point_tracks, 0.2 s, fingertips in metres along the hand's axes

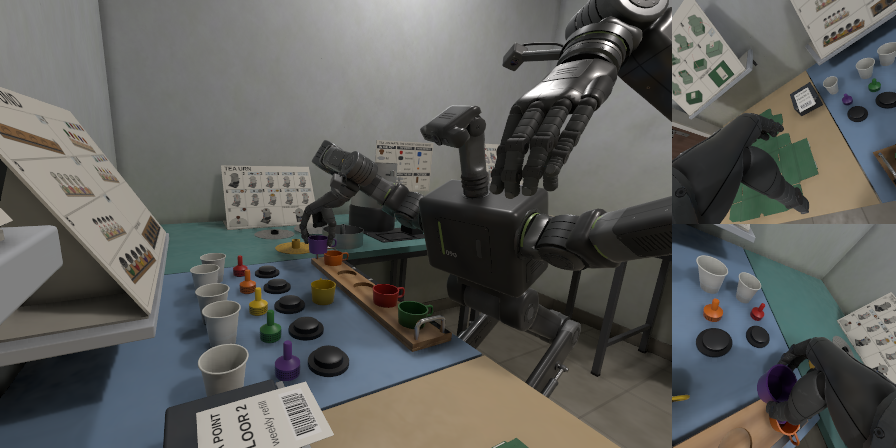R -50 42 858, -4 98 21, -91 -12 39, 48, tips 15 12 125, 24 75 126, 7 75 126, -10 40 60, -21 40 54. L 226 -48 369, -4 98 22, 82 -9 56, 96, tips 15 12 123, 21 -106 124, 4 -106 125, -13 -107 122, -28 -104 102. Base. Camera 327, 3 -98 -21
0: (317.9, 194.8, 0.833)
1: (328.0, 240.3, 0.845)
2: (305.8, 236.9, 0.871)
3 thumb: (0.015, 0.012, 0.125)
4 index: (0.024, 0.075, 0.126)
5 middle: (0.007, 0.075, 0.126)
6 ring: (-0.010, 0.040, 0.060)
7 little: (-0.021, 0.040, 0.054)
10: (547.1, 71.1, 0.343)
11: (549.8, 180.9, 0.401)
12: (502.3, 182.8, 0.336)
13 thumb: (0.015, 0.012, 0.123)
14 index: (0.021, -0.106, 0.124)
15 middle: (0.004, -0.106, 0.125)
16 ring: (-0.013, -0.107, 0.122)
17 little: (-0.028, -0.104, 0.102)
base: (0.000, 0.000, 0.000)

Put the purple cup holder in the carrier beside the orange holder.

0: (335.2, 197.4, 0.815)
1: (343.1, 243.1, 0.834)
2: (324.0, 241.0, 0.847)
3 thumb: (0.016, 0.025, 0.123)
4 index: (0.024, 0.069, 0.125)
5 middle: (0.006, 0.069, 0.124)
6 ring: (-0.010, 0.041, 0.057)
7 little: (-0.021, 0.040, 0.052)
10: (546.7, 71.3, 0.343)
11: (549.5, 181.0, 0.401)
12: (501.9, 183.0, 0.336)
base: (0.000, 0.000, 0.001)
